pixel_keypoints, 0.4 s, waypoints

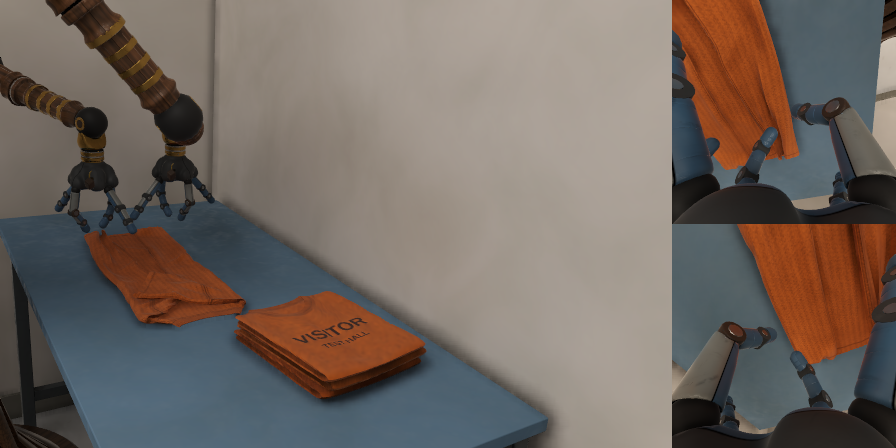R -486 -33 1980, -8 95 29, -79 -24 56, 35, tips 0 -28 179, 146 0 158, 0 27 179, -146 0 158. L -668 1 1818, -8 95 29, -50 22 -84, 35, tips 0 27 178, 146 0 157, 0 -28 179, -146 0 158. Base. Camera 1489, 7 -95 -30

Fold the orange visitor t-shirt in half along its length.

R327412535330473529325464540t500500500i500500500m500500500r500500500 L254422544250486543260479544t500500500i500500500m500499500r500500500 B500500500
